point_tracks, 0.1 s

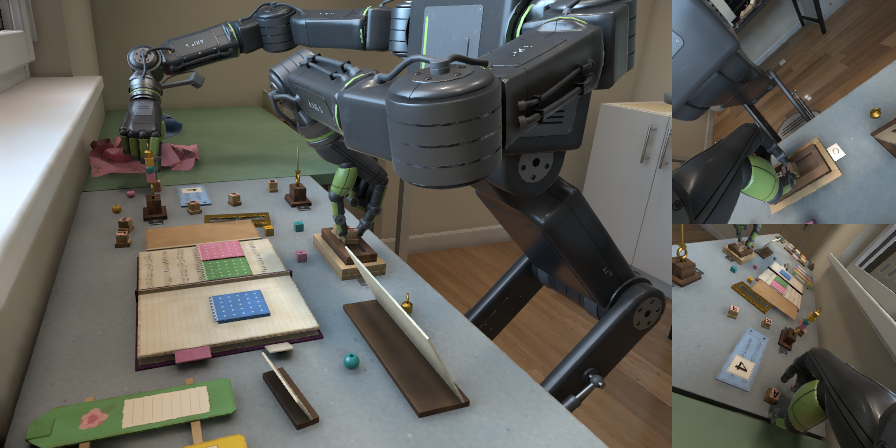R -365 -110 1048, -3 94 35, 18 35 -92, 22, tips 15 21 124, 15 73 126, 6 43 74, -10 40 66, -22 39 60. L 24 5 761, -16 94 31, -92 -3 -38, 4, tips 16 -32 124, 16 -58 125, 7 -45 63, -10 -43 56, -22 -42 51. Base. Camera 330, 2 -93 -36
0: (148.7, 108.7, 1.006)
1: (155.7, 166.2, 1.068)
2: (152.8, 171.6, 1.029)
3: (0.015, 0.021, 0.124)
4: (0.015, 0.073, 0.126)
5: (0.006, 0.043, 0.074)
6: (-0.010, 0.040, 0.066)
7: (-0.022, 0.039, 0.060)
10: (365.8, 145.9, 0.723)
11: (343.9, 226.2, 0.756)
12: (358.9, 226.6, 0.765)
13: (0.016, -0.032, 0.124)
14: (0.016, -0.058, 0.125)
15: (0.007, -0.045, 0.063)
16: (-0.010, -0.043, 0.056)
17: (-0.022, -0.042, 0.051)
base: (0.000, 0.000, 0.000)

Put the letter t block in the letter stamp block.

0: (148.5, 108.8, 1.006)
1: (155.6, 166.3, 1.068)
2: (152.6, 171.7, 1.029)
5: (0.006, 0.044, 0.073)
10: (354.2, 146.8, 0.720)
11: (342.6, 227.8, 0.759)
12: (355.2, 226.7, 0.766)
13: (0.018, -0.045, 0.120)
14: (0.018, -0.046, 0.121)
15: (0.006, -0.045, 0.063)
